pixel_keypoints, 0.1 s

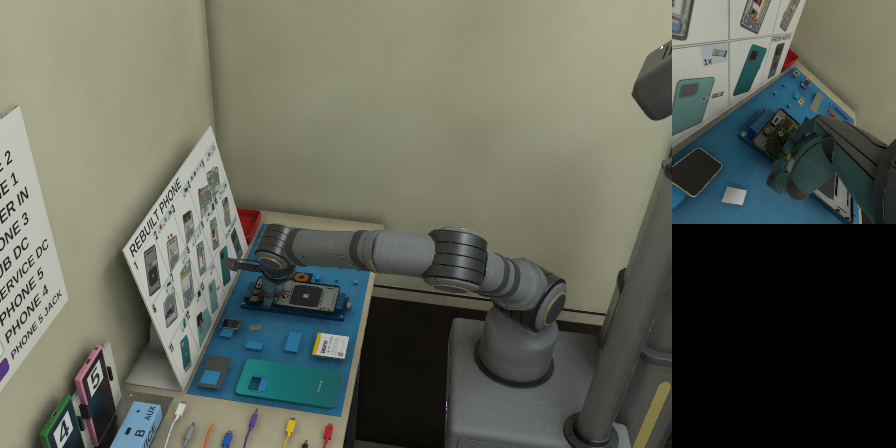R -129 152 1358, -18 87 46, 17 -43 89, 4, tips 15 26 90, 16 49 86, 6 37 62. Base. Camera 928, 3 -82 -57

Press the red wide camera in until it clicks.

R443546503432630500435618504t500500500i498506507m500500500 B500500500
